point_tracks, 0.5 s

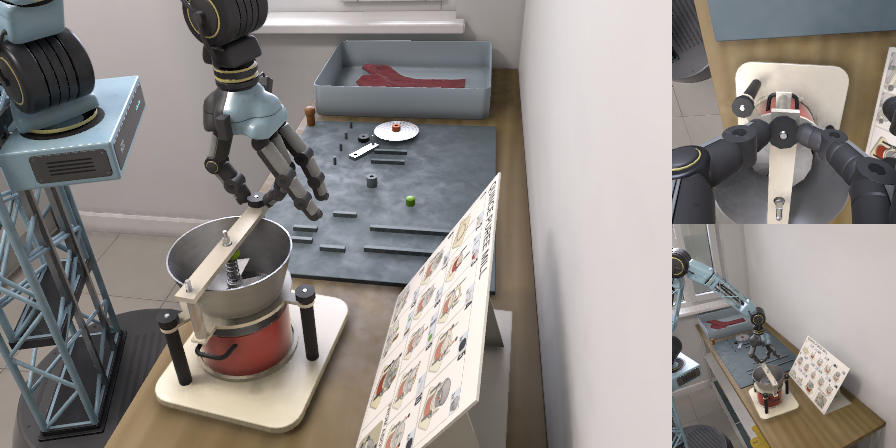R -123 -48 939, 7 83 56, 95 13 -30, 20, tips 0 -23 175, 30 94 176, 0 20 177, -30 106 172. Base. Camera 711, -7 -83 -56
0: (243.3, 119.5, 0.871)
1: (243.3, 190.0, 0.945)
2: (267.1, 192.9, 0.933)
3: (0.000, -0.023, 0.175)
4: (0.030, 0.094, 0.176)
5: (0.000, 0.020, 0.177)
6: (-0.030, 0.106, 0.172)
base: (0.000, 0.000, 0.000)

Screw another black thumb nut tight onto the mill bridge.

0: (243.2, 119.6, 0.871)
1: (247.9, 190.4, 0.943)
2: (262.6, 192.6, 0.934)
3: (0.000, 0.010, 0.159)
5: (0.000, -0.027, 0.148)
6: (-0.030, 0.109, 0.169)
